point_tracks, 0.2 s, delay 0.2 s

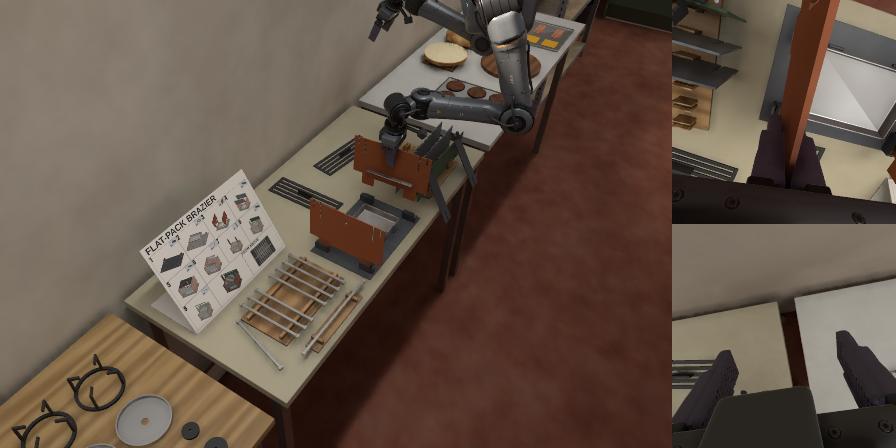R 170 -750 2284, -33 51 80, 56 -58 60, 94. L 181 -205 1908, -2 71 71, -47 62 -63, 7. Base. Camera 1389, 0 -72 -69
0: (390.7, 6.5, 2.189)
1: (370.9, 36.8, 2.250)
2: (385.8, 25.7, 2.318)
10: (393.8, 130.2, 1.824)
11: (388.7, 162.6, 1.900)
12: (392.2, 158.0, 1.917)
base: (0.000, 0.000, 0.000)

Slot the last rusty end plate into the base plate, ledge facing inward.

0: (390.6, 6.5, 2.189)
1: (370.7, 36.9, 2.250)
2: (385.6, 25.8, 2.318)
10: (392.5, 138.2, 1.845)
11: (388.7, 169.7, 1.922)
12: (391.7, 166.5, 1.935)
